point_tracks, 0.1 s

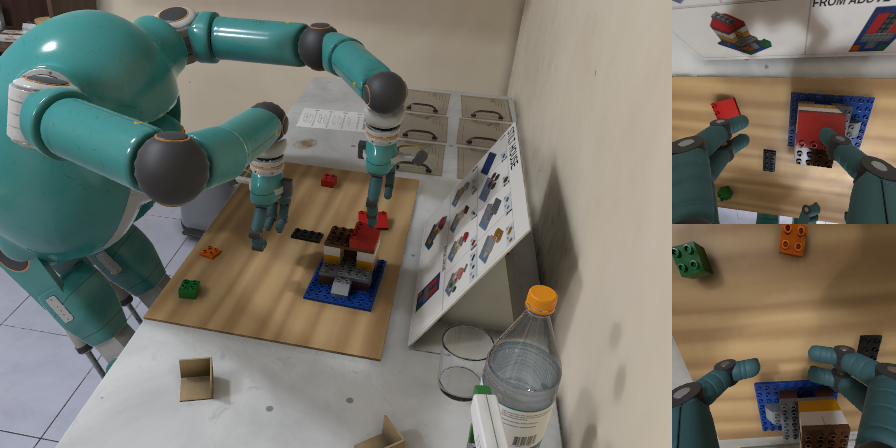R -128 29 1199, -4 86 52, 26 -49 83, 46, tips 0 -32 130, 12 31 131, -12 31 130. L 80 -36 1213, -2 79 61, -25 59 -77, 77, tips 0 48 146, 12 -46 146, -12 -47 147. Base. Camera 739, 4 -85 -52
0: (266.5, 181.7, 1.137)
1: (261.2, 247.2, 1.172)
2: (273.4, 229.4, 1.227)
3: (0.000, -0.032, 0.130)
4: (0.012, 0.031, 0.131)
5: (-0.012, 0.031, 0.130)
10: (380.3, 150.0, 1.140)
11: (371.3, 218.9, 1.176)
12: (381.7, 190.1, 1.251)
13: (0.000, 0.048, 0.146)
14: (0.012, -0.046, 0.146)
15: (-0.012, -0.047, 0.147)
base: (0.000, 0.000, 0.000)

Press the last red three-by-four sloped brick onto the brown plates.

0: (266.5, 182.0, 1.137)
1: (261.2, 247.5, 1.172)
2: (273.4, 229.7, 1.227)
10: (380.5, 148.5, 1.141)
11: (371.8, 217.5, 1.177)
12: (381.4, 188.3, 1.253)
13: (0.000, 0.049, 0.146)
14: (0.012, -0.048, 0.146)
15: (-0.012, -0.048, 0.147)
